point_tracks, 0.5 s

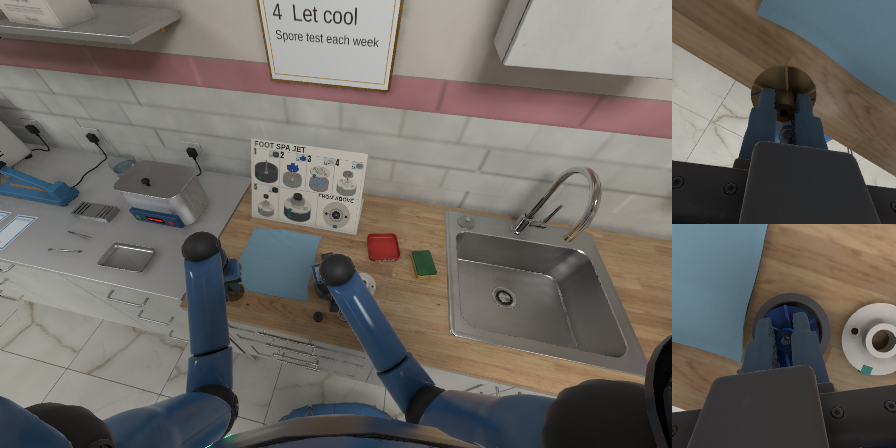R -27 139 819, -13 16 98, 96 -22 17, 17. L -300 186 788, -1 59 81, 98 -17 13, 17. Base. Camera 840, 0 -62 -78
0: (330.7, 269.5, 0.702)
1: (320.1, 270.8, 0.816)
2: (331.9, 267.8, 0.822)
10: (216.7, 268.5, 0.692)
11: (237.4, 286.3, 0.791)
12: (224.3, 288.9, 0.786)
base: (0.000, 0.000, 0.000)

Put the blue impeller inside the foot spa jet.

0: (334.4, 269.0, 0.707)
1: (323.2, 270.9, 0.820)
2: (329.3, 268.5, 0.825)
10: (216.7, 268.5, 0.692)
11: (234.4, 286.9, 0.790)
12: (227.3, 288.3, 0.787)
